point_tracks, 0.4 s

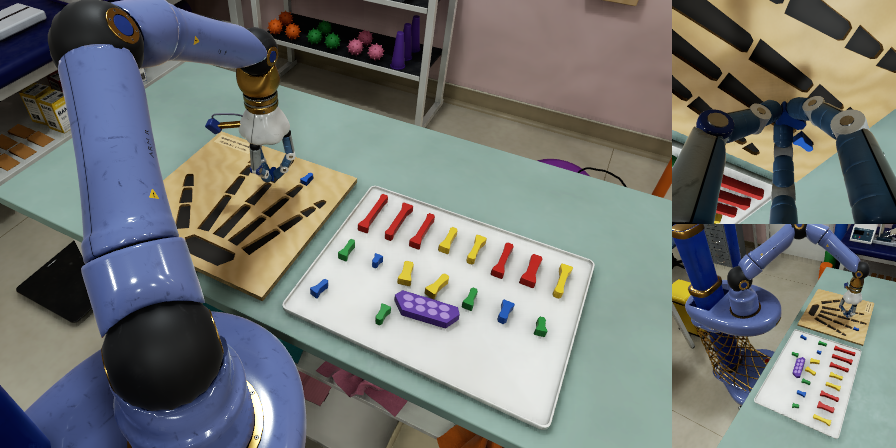R -129 -101 1058, 1 71 70, 39 -65 65, 8, tips 0 -11 146, 11 5 147, -12 6 147. Base. Camera 741, -1 -71 -71
0: (262.4, 118.8, 0.974)
1: (265.2, 175.3, 1.048)
2: (272.1, 166.7, 1.067)
3: (0.000, -0.011, 0.146)
4: (0.011, 0.005, 0.147)
5: (-0.012, 0.006, 0.147)
base: (0.000, 0.000, 0.000)

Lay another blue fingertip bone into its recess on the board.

0: (244.4, 96.7, 1.037)
1: (249.6, 150.0, 1.116)
2: (254.0, 144.4, 1.129)
3: (0.000, -0.009, 0.145)
4: (0.005, 0.003, 0.144)
5: (-0.005, 0.004, 0.144)
